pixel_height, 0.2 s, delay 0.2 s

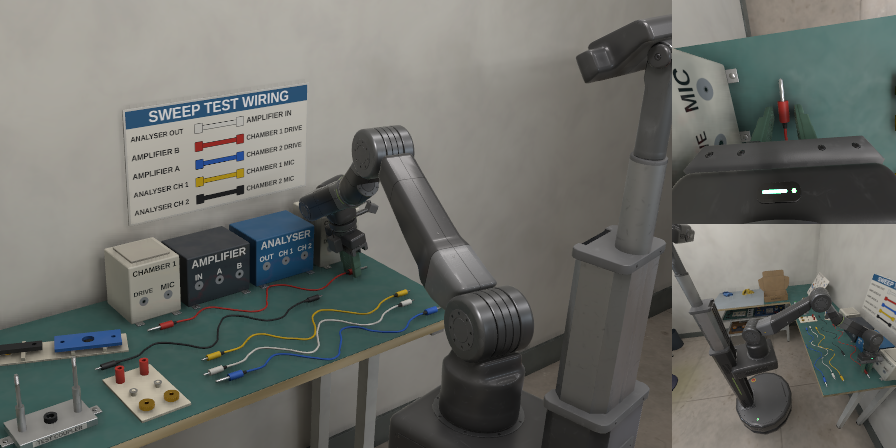R 77 975 2039, 21 97 15, 59 0 -81, 29. Base. Camera 989, 1 39 92, 100 -4 0

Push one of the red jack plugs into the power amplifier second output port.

R352268015500500500471 B500500500
